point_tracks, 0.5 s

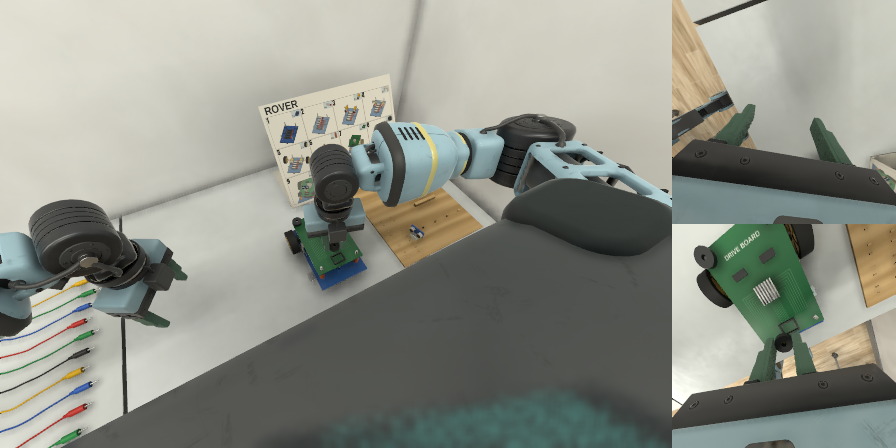R -4 45 562, 0 59 81, 98 -15 11, 23. L -308 138 469, 0 59 81, 1 -81 59, 78. Base. Camera 1371, 0 -59 -81
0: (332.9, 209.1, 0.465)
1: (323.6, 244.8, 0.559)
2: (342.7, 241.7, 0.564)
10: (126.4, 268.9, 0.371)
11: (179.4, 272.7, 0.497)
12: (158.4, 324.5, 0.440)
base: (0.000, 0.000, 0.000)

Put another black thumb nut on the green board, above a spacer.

0: (317.2, 223.8, 0.457)
1: (316.1, 258.3, 0.550)
2: (323.5, 253.4, 0.558)
10: (126.2, 268.8, 0.371)
11: (179.3, 272.6, 0.497)
12: (158.2, 324.5, 0.440)
